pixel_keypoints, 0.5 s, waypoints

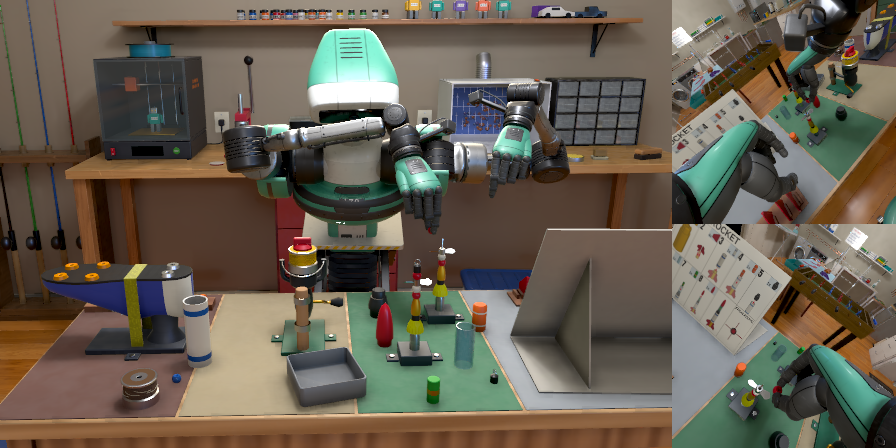R 186 3 1173, 14 94 31, 20 28 -94, 3, tips 15 33 124, 16 56 126, 7 44 64, -10 42 57, -22 41 52. L 334 -75 1275, -16 93 33, 30 -28 91, 15, tips 16 -26 124, 15 -68 126, 7 -43 74, -10 -40 66, -21 -39 60. Base. Camera 545, -1 -96 -29

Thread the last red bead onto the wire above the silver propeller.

R592413501596500498599503503t502509498i502491497r500500499l501499501 Lt500499500i500500500m500500500r500500500l499500499 B500500500
